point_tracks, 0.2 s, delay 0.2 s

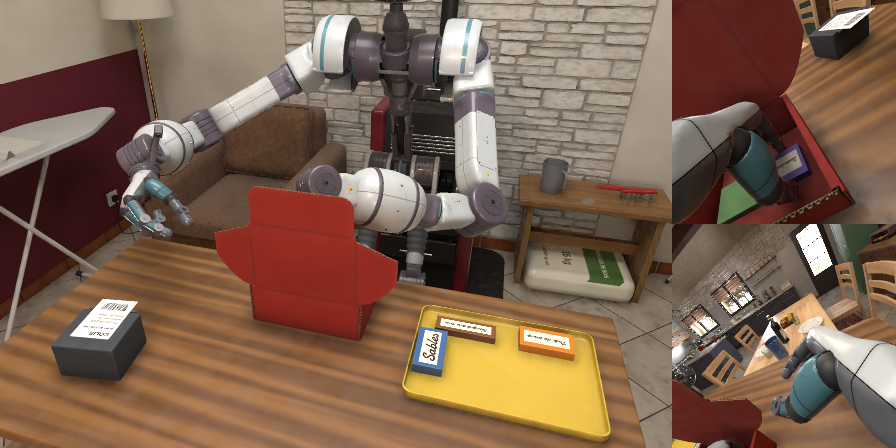R -332 3 1035, 79 58 -20, -50 41 -76, 19, tips 21 30 154, 23 86 155, 9 54 93. L -93 159 1116, 0 88 48, 31 -46 83, 32, tips 21 -18 153, 23 -86 155, 9 -55 79. Base. Camera 699, -1 -88 -48
0: (132.3, 191.1, 1.060)
1: (180.6, 220.4, 1.050)
2: (166.4, 228.3, 1.020)
3: (0.021, 0.030, 0.154)
4: (0.023, 0.086, 0.155)
5: (0.009, 0.054, 0.093)
10: (290.5, 248.6, 1.058)
11: (297.4, 288.0, 1.138)
12: (288.4, 301.6, 1.094)
13: (0.021, -0.018, 0.153)
14: (0.023, -0.086, 0.155)
15: (0.009, -0.055, 0.079)
base: (0.000, 0.000, 0.000)

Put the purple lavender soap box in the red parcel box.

0: (132.3, 191.0, 1.060)
1: (180.7, 220.2, 1.051)
2: (166.3, 228.2, 1.020)
10: (289.7, 226.6, 1.036)
11: (297.4, 267.7, 1.118)
12: (287.2, 282.3, 1.070)
13: (0.021, -0.013, 0.153)
14: (0.022, -0.092, 0.155)
15: (0.009, -0.055, 0.082)
